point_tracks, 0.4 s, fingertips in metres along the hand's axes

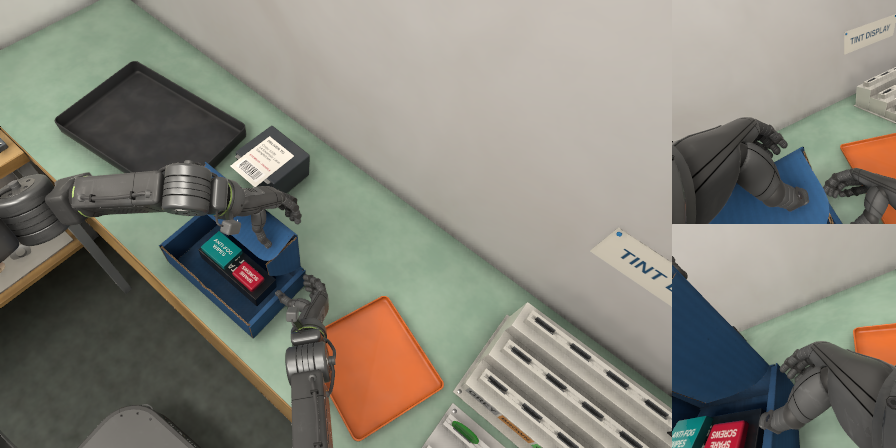R -84 129 953, -64 -36 68, 77 -35 54, 55, tips 13 5 105, 18 73 105, 3 73 105, -10 73 102, -23 74 92. L -99 11 846, 28 67 69, -69 64 -34, 55, tips 13 -5 104, 18 -73 105, 3 -73 105, -10 -74 102, -23 -75 92. Base. Camera 981, 7 -49 -87
0: (330.9, 315.3, 0.871)
1: (278.3, 294.2, 0.933)
2: (308.2, 278.7, 0.973)
3 thumb: (0.013, 0.005, 0.105)
4 index: (0.018, 0.073, 0.105)
5 middle: (0.003, 0.073, 0.105)
6 ring: (-0.010, 0.073, 0.102)
7 little: (-0.023, 0.074, 0.092)
10: (254.2, 180.4, 0.764)
11: (265.0, 242.6, 0.834)
12: (295.5, 215.9, 0.859)
13 thumb: (0.013, -0.005, 0.104)
14 index: (0.018, -0.073, 0.105)
15 middle: (0.003, -0.073, 0.105)
16 ring: (-0.010, -0.074, 0.102)
17 little: (-0.023, -0.075, 0.092)
base: (0.000, 0.000, 0.000)

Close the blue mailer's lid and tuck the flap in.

0: (330.4, 317.2, 0.880)
1: (278.5, 296.1, 0.942)
2: (307.8, 280.9, 0.982)
3 thumb: (0.012, 0.006, 0.104)
10: (240.7, 195.7, 0.760)
11: (256.7, 253.9, 0.836)
12: (286.5, 226.2, 0.856)
13 thumb: (0.012, -0.007, 0.105)
15 middle: (0.003, -0.074, 0.104)
